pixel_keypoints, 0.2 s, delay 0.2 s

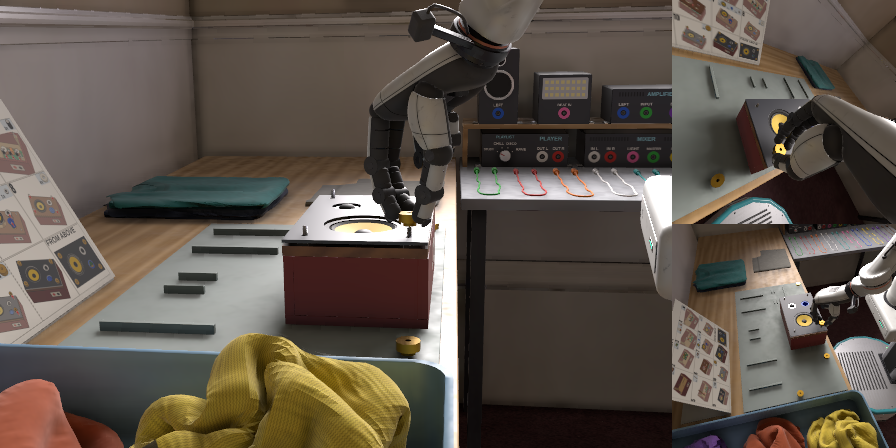R 88 -21 941, 1 97 23, -58 -18 80, 16, tips 22 49 176, 34 87 178, 9 86 178, -14 61 79, -31 60 72. Base. Camera 347, -2 -97 -23

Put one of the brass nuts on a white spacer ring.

R575322501580480507568476495t500513496i499494498m500492497r500500500l501500500 B500500500
